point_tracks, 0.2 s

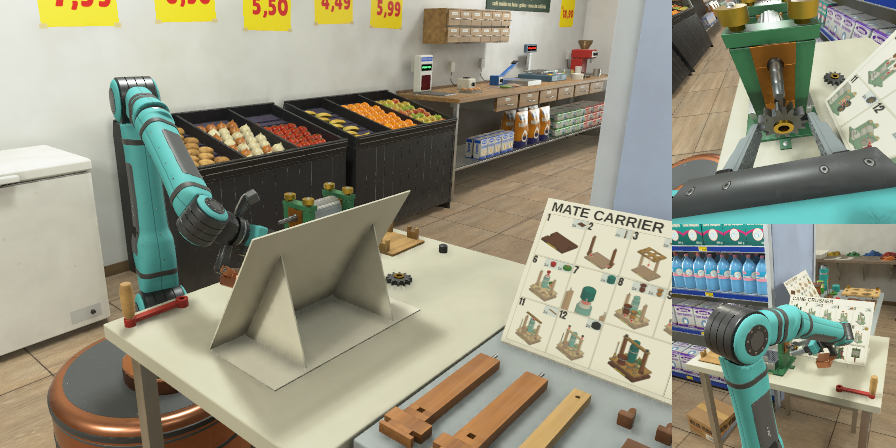R -129 52 1354, 65 26 72, 72 8 -68, 65. Base. Camera 1401, 0 -95 -31
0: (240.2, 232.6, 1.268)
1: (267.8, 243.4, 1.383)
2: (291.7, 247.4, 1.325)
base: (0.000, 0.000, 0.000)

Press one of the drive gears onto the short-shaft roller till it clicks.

0: (240.8, 232.8, 1.269)
1: (269.7, 243.6, 1.380)
2: (290.8, 247.2, 1.329)
